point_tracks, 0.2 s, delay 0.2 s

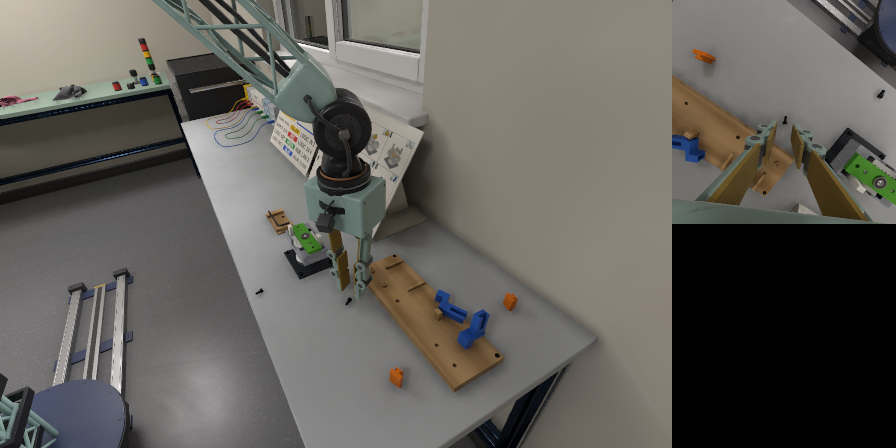R 33 122 698, 8 81 58, -81 -29 51, 30. Base. Camera 557, -8 -81 -58
0: (347.3, 236.1, 0.628)
1: (360.8, 285.7, 0.686)
2: (340.9, 276.8, 0.711)
base: (0.000, 0.000, 0.000)

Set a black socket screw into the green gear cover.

0: (346.9, 236.9, 0.629)
1: (360.7, 286.3, 0.687)
2: (340.9, 277.4, 0.712)
